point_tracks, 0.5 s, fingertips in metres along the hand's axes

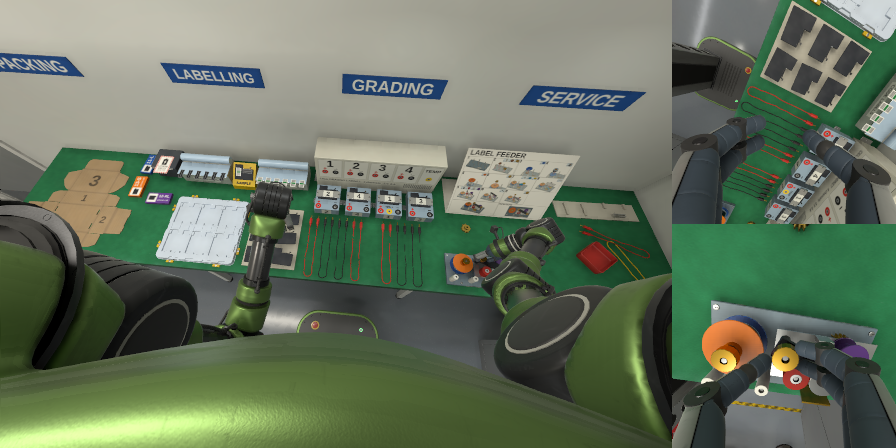R 571 132 952, 0 42 91, 99 -15 7, 25, tips 0 -22 144, 12 20 145, -12 22 146. L -161 -19 781, 0 42 91, -28 -87 41, 38, tips 0 28 145, 12 -27 147, -12 -27 147. Base. Camera 1010, 0 -42 -91
0: (501.6, 246.8, 0.843)
1: (477.1, 258.1, 0.950)
2: (488.1, 256.2, 0.953)
3 thumb: (0.000, -0.022, 0.144)
4 index: (0.012, 0.020, 0.145)
5 middle: (-0.012, 0.022, 0.146)
10: (276.1, 197.4, 0.672)
11: (282.6, 209.1, 0.793)
12: (286.2, 224.9, 0.769)
13 thumb: (0.000, 0.028, 0.145)
14 index: (0.012, -0.027, 0.147)
15 middle: (-0.012, -0.027, 0.147)
base: (0.000, 0.000, 0.000)

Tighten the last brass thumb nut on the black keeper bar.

0: (501.3, 246.6, 0.844)
1: (477.2, 258.9, 0.950)
2: (487.2, 255.3, 0.956)
3 thumb: (0.000, -0.022, 0.145)
4 index: (0.012, 0.019, 0.146)
5 middle: (-0.012, 0.021, 0.146)
10: (276.0, 197.5, 0.672)
11: (282.6, 209.2, 0.793)
12: (286.1, 225.0, 0.769)
